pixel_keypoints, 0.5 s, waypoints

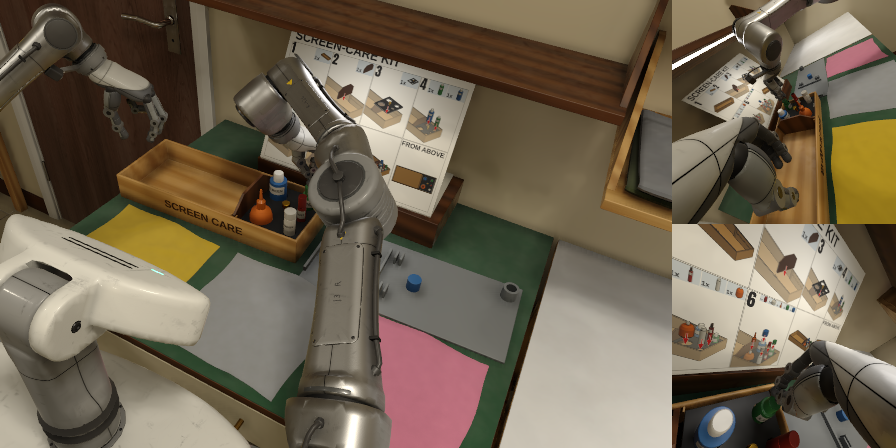R -52 -94 1147, -6 75 66, 93 -20 31, 0, tips 19 53 131, 28 57 136, 5 45 129, -11 46 61. L -400 -183 1095, -8 76 65, -99 2 -15, 35, tips 14 -25 134, 25 -76 135, 7 -76 135, -11 -43 71. Base. Camera 800, 9 -75 -65

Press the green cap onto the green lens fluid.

R476359500462435495487429505t495471503i499520500m502531506r500497509 L292281500286363500318364501t500500500i500500500m500500500r500500500 B500500500
